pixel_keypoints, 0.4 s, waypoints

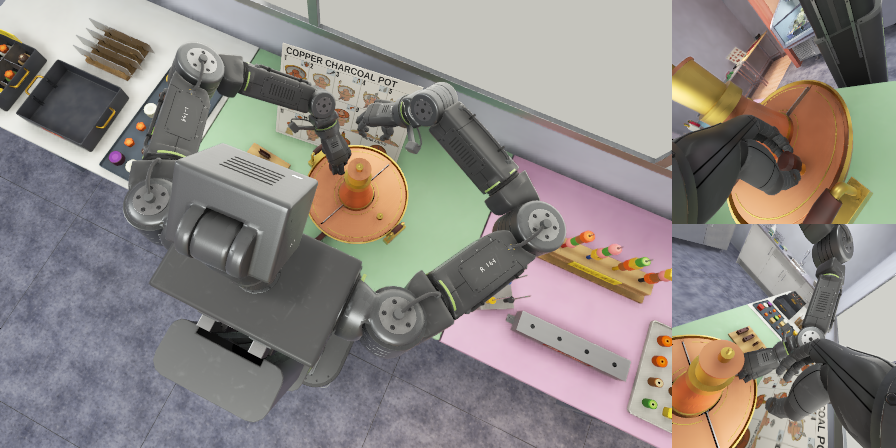R 90 -211 939, -1 23 97, -93 -35 7, 30, tips 13 18 105, 20 61 105, 6 60 105, -9 34 55, -18 33 50. L -7 -164 1120, 1 26 97, -47 -85 23, 19, tips 13 -23 104, 20 -54 105, 6 -56 105, -8 -34 53, -18 -33 48. Base. Camera 1228, 0 -26 -96

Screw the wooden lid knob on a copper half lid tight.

R544326501549371500526359501t500499500i500500500m500500500r500500501l500500500 L497383500498406498496417501t500487496i499505499m500506498r500500498l500500497 B500500500
